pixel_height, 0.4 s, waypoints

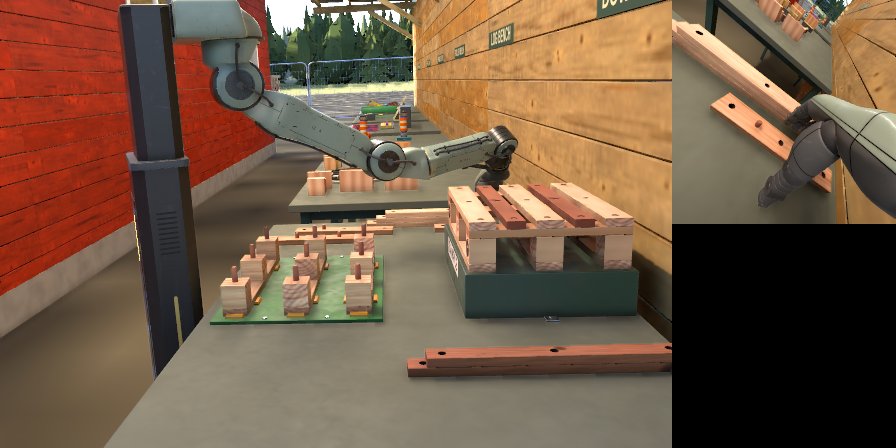R 423 409 1804, -1 100 0, 6 0 100, 115, tips 19 -13 148, 28 125 149, 5 126 150, -17 125 145. Base. Camera 459, -1 22 97, 100 5 0

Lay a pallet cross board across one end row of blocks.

R484225019500500499499i500498501m500499500r501499500 B500500500
